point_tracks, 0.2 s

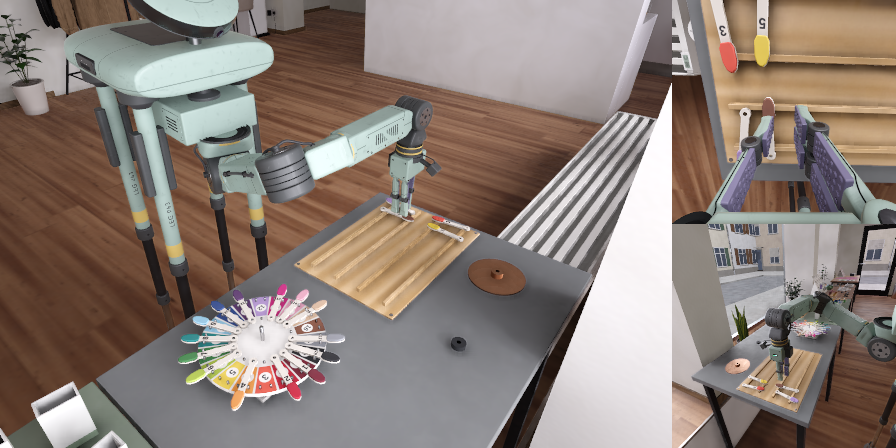R 174 -49 1207, -1 83 55, -62 43 -65, 24. Base. Camera 690, -1 -83 -55
0: (406.8, 161.7, 1.140)
1: (407.0, 200.5, 1.221)
2: (398.0, 207.3, 1.192)
base: (0.000, 0.000, 0.000)

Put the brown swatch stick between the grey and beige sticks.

0: (411.9, 163.2, 1.156)
1: (412.0, 201.2, 1.237)
2: (403.4, 208.2, 1.209)
